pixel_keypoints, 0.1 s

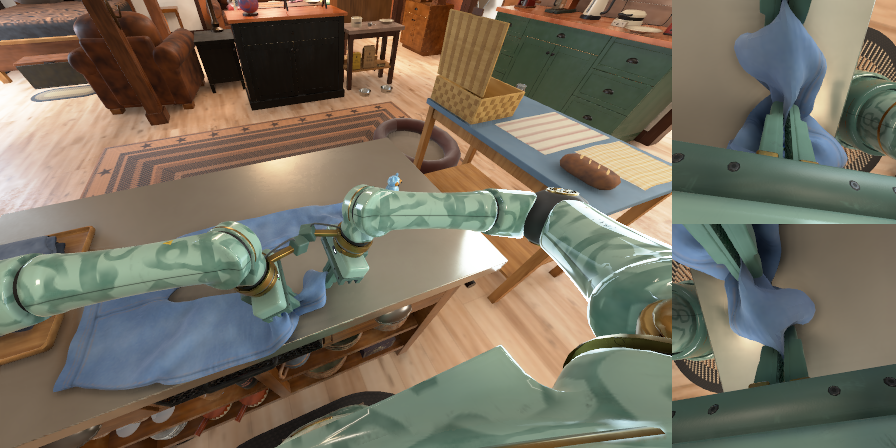R -22 123 526, -37 70 61, -34 -71 62, 4. L -89 156 495, 29 55 78, 34 71 -62, 5. Base. Head -20 49. Camera 1409, 0 -66 -75

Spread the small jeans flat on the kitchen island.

R509527485494589492489571500 L425580501457619504454607497 B500500500 E500499
